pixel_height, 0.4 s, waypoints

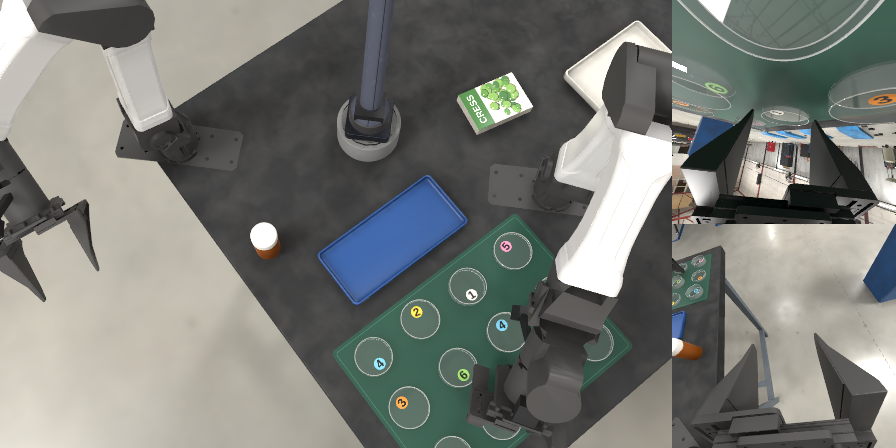R -360 849 200, 43 59 -69, -85 1 -52, 75. L 227 960 30, -21 77 -61, 94 0 -34, 75. Camera 974, -1 95 31, 100 1 0

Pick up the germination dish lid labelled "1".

L501414013500500500480
